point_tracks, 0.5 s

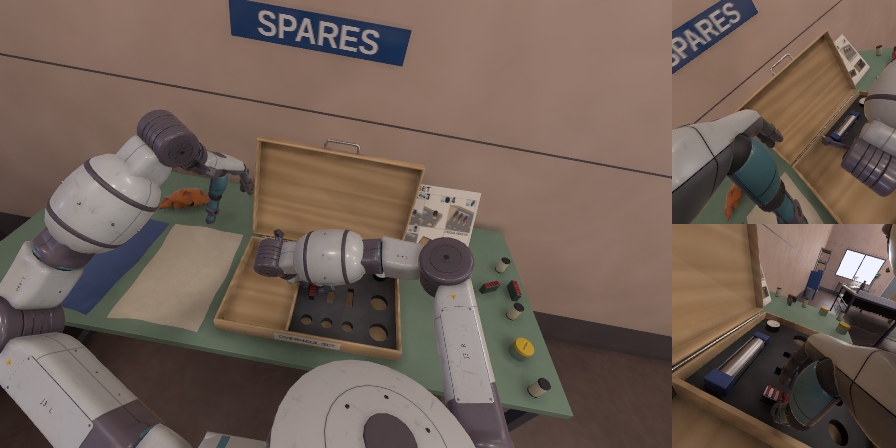R -73 202 1056, -7 52 85, 99 11 1, 32, tips 21 32 153, 30 84 155, 5 84 154. L -274 -57 824, -13 73 68, -44 57 -70, 119, tips 21 14 152, 30 -130 154, 6 -130 154. Base. Camera 928, 13 -73 -67
0: (313.4, 269.4, 0.954)
1: (305.2, 283.0, 1.056)
2: (320.9, 284.6, 1.056)
3: (0.021, 0.032, 0.153)
4: (0.030, 0.084, 0.155)
5: (0.005, 0.084, 0.154)
10: (224.4, 161.2, 0.743)
11: (210.3, 215.8, 0.776)
12: (246.3, 187.7, 0.873)
13: (0.021, 0.014, 0.152)
14: (0.030, -0.130, 0.154)
15: (0.006, -0.130, 0.154)
base: (0.000, 0.000, 0.000)

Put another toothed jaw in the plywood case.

0: (324.4, 259.9, 0.934)
1: (312.8, 277.0, 1.030)
2: (330.3, 279.3, 1.032)
3: (0.021, 0.029, 0.153)
4: (0.030, 0.087, 0.154)
5: (0.005, 0.086, 0.154)
10: (224.4, 161.2, 0.743)
11: (210.3, 215.8, 0.776)
12: (246.3, 187.7, 0.872)
13: (0.022, 0.014, 0.152)
